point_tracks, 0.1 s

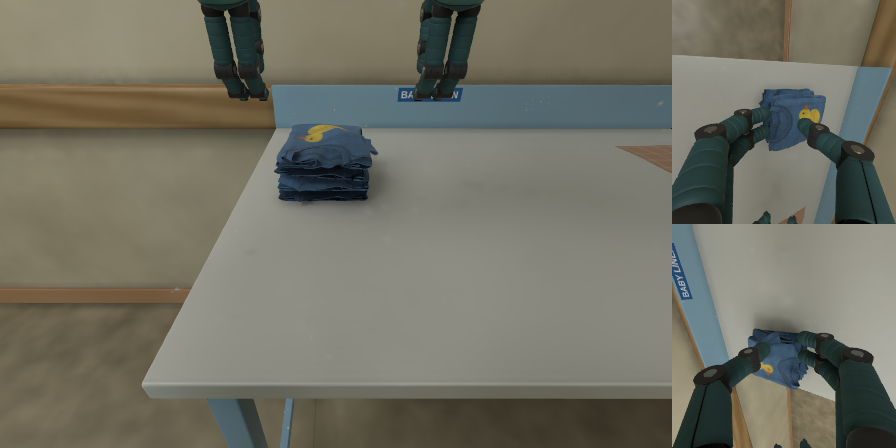R 109 -178 363, 2 46 89, -1 89 -46, 30, tips 0 -24 146, 12 23 147, -12 23 147. L -98 -178 362, 0 46 89, 0 -89 46, 30, tips 0 24 145, 12 -23 147, -12 -23 147. Base. Head 0 34. Camera 1057, 0 -83 -56
0: (461.5, -54.3, 0.257)
1: (423.8, 59.8, 0.375)
2: (429.4, 87.7, 0.352)
3: (0.000, -0.024, 0.146)
4: (0.012, 0.023, 0.147)
5: (-0.012, 0.023, 0.147)
10: (218.2, -55.3, 0.255)
11: (255.2, 59.7, 0.373)
12: (249.8, 87.4, 0.351)
13: (0.000, 0.024, 0.145)
14: (0.012, -0.023, 0.147)
15: (-0.012, -0.023, 0.147)
base: (0.000, 0.000, 0.000)
head: (0.001, 0.599)

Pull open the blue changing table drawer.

0: (462.6, -54.5, 0.256)
1: (424.5, 59.8, 0.374)
2: (430.0, 87.6, 0.351)
5: (-0.012, 0.024, 0.147)
10: (218.8, -56.2, 0.255)
11: (255.7, 59.1, 0.373)
12: (250.3, 87.1, 0.350)
14: (0.012, -0.024, 0.147)
15: (-0.012, -0.024, 0.147)
base: (-0.003, -0.013, 0.000)
head: (0.001, 0.597)
